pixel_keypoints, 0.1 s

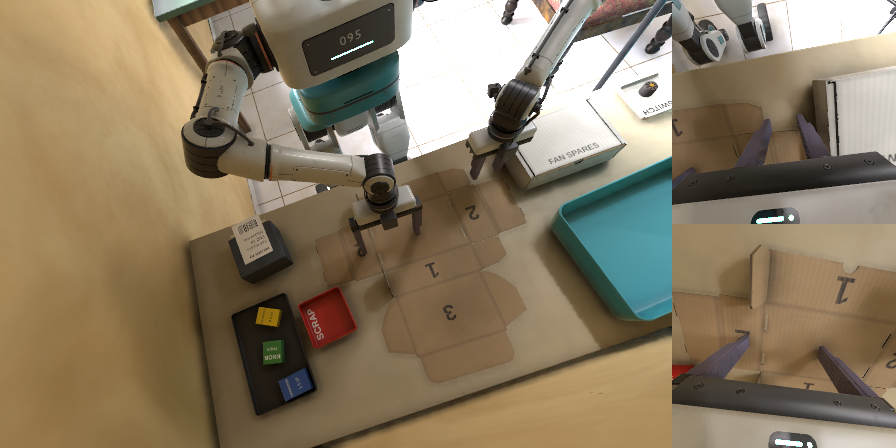R 134 36 863, 22 50 84, 95 -32 -5, 128. L 379 -137 875, 17 36 92, 94 -32 -5, 48. Base. Camera 846, -17 -35 -92

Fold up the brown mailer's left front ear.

R547486516523538514581509514 L659379500660412500634426500 B500500500
